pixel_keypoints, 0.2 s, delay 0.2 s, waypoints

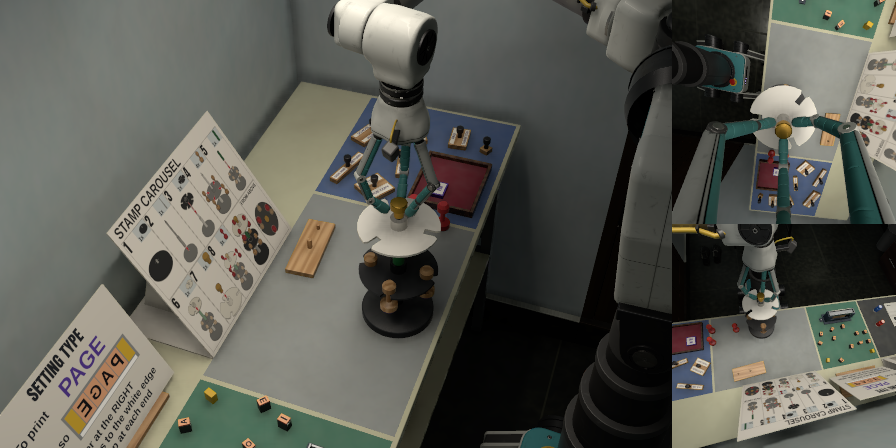R 96 -31 1288, 3 71 70, -74 -46 50, 28, tips 0 -21 199, 18 10 198, -18 9 199. Base. Camera 1140, -4 -71 -70

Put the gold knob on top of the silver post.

R562377500574464513548474488t500500500i498499501m501500500 B500500500
